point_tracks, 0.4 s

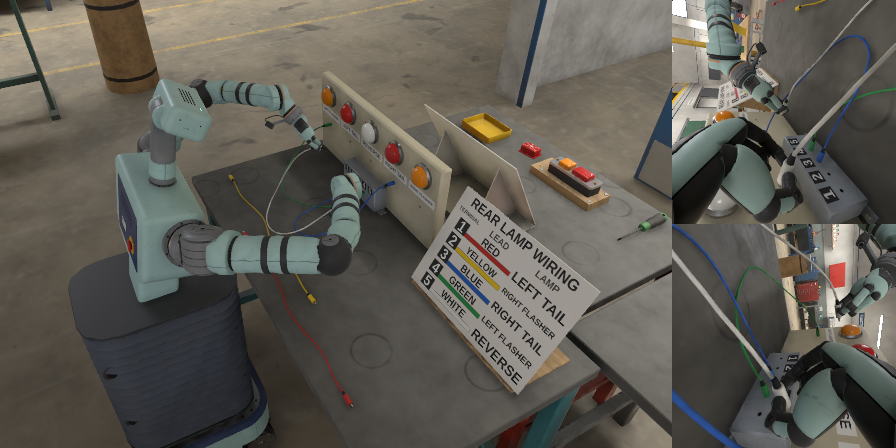R 52 -84 1641, 45 38 81, -47 -67 58, 2, tips 14 27 90, 15 47 91, 5 38 53. L -55 -242 1712, 51 45 73, -47 -57 68, 3, tips 13 -28 90, 16 -48 92, 5 -38 53. Base. Camera 1089, -1 -76 -65
0: (334.2, 177.6, 1.544)
1: (353.9, 197.8, 1.634)
2: (350.3, 193.1, 1.647)
3: (0.014, 0.027, 0.090)
4: (0.015, 0.047, 0.091)
5: (0.005, 0.038, 0.053)
10: (296.4, 124.4, 1.624)
11: (316.1, 145.0, 1.720)
12: (319.2, 148.3, 1.705)
13: (0.013, -0.028, 0.090)
14: (0.016, -0.048, 0.092)
15: (0.005, -0.038, 0.053)
base: (0.000, 0.000, 0.000)

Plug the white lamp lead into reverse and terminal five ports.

0: (341.4, 184.3, 1.616)
1: (359.9, 202.9, 1.707)
2: (356.8, 198.8, 1.718)
3: (0.015, 0.036, 0.087)
4: (0.017, 0.039, 0.086)
5: (0.005, 0.037, 0.053)
10: (296.3, 124.4, 1.624)
11: (316.1, 145.1, 1.719)
12: (318.9, 148.1, 1.705)
13: (0.015, -0.032, 0.088)
14: (0.016, -0.044, 0.090)
15: (0.005, -0.038, 0.054)
